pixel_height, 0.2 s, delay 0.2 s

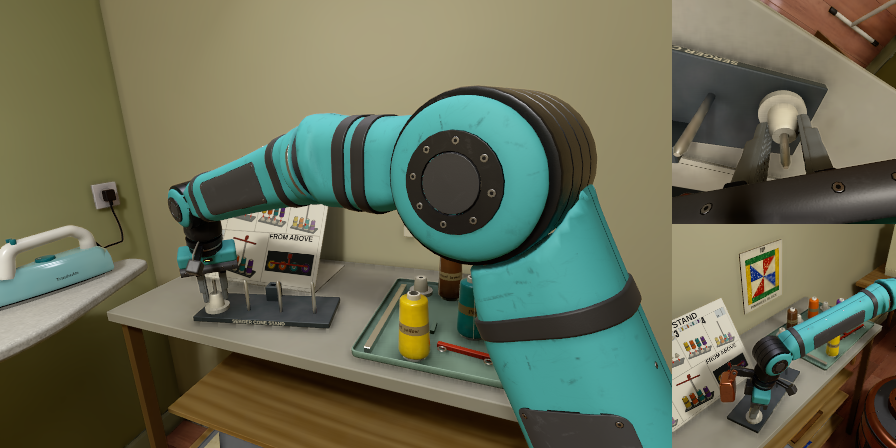R -284 329 718, -7 96 26, -95 1 -30, 28. Camera 379, -2 25 97, 100 6 0

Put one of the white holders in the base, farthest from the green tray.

R215294048500500501518
